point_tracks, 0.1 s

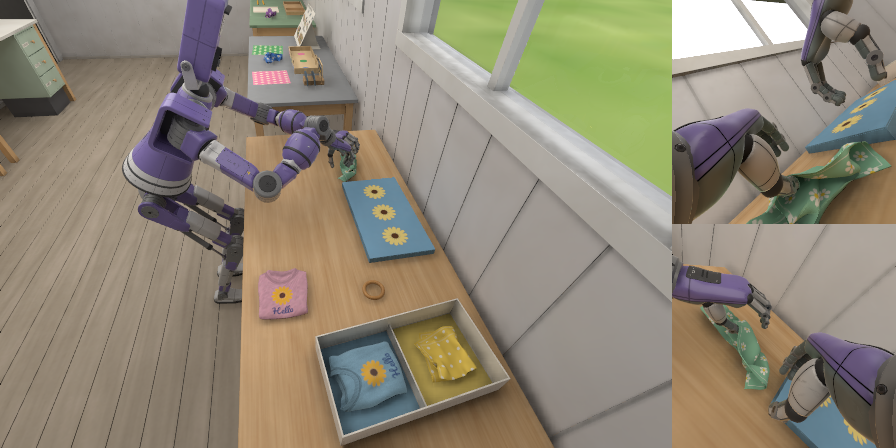R 13 -252 1309, -4 71 70, 91 -26 31, 43, tips 15 17 124, 21 76 125, 4 76 125, -13 77 122. L 67 -321 1432, 60 75 28, -65 26 71, 40, tips 15 -19 124, 21 -75 125, 4 -74 125, -12 -75 121. Base. Camera 841, 4 -71 -70
0: (339.6, 136.3, 1.225)
1: (331.2, 164.0, 1.299)
2: (345.1, 160.9, 1.319)
3: (0.015, 0.017, 0.124)
4: (0.021, 0.076, 0.125)
5: (0.004, 0.076, 0.125)
6: (-0.013, 0.077, 0.122)
10: (334.0, 130.6, 1.399)
11: (345.2, 155.3, 1.453)
12: (354.3, 149.8, 1.410)
13: (0.015, -0.019, 0.124)
14: (0.021, -0.075, 0.125)
15: (0.004, -0.074, 0.125)
16: (-0.012, -0.075, 0.121)
base: (0.000, 0.000, 0.000)

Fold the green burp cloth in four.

0: (339.6, 136.3, 1.225)
1: (331.2, 164.0, 1.299)
2: (345.2, 160.9, 1.319)
6: (-0.013, 0.077, 0.121)
10: (334.8, 129.8, 1.402)
11: (346.0, 154.5, 1.457)
12: (355.1, 149.0, 1.414)
14: (0.021, -0.074, 0.125)
